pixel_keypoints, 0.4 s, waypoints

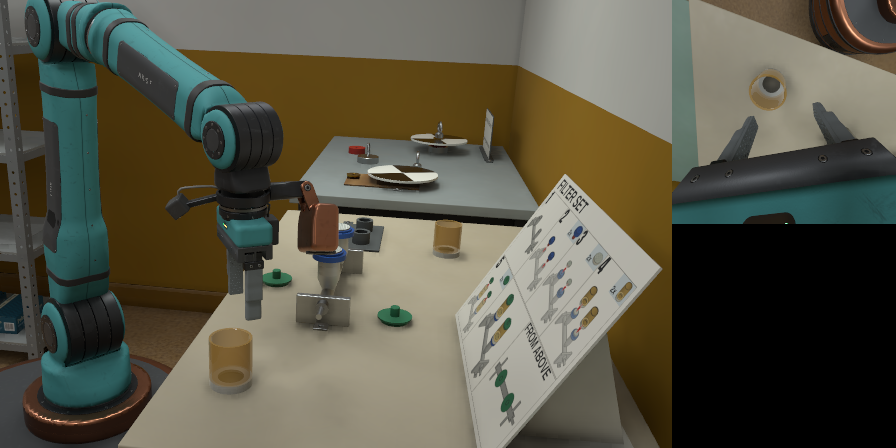R -126 101 917, -3 95 31, -39 -29 87, 78. Camera 1273, 4 -95 -30

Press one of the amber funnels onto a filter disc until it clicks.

R393498472404649471386604474
